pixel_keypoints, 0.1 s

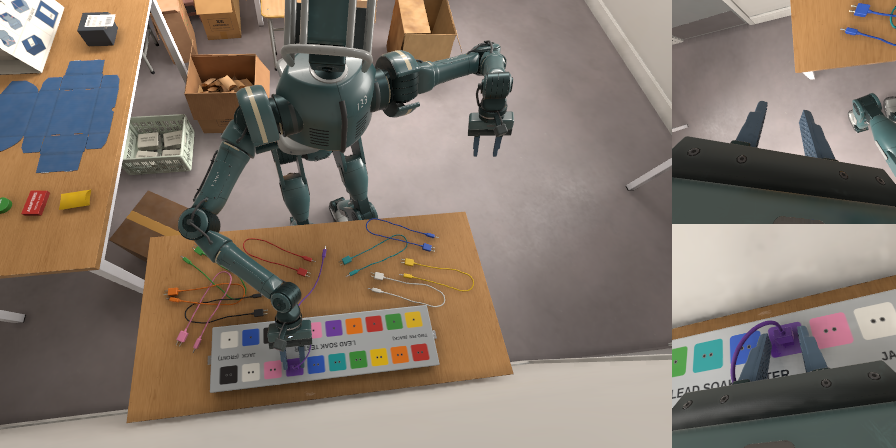R -115 379 892, 5 94 34, -99 8 -8, 35. L 448 -217 981, 21 64 74, -94 -8 33, 42. Base. Camera 1045, 4 -41 -91

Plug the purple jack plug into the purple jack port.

R452643491467696492446699492 L653338500 B500500500
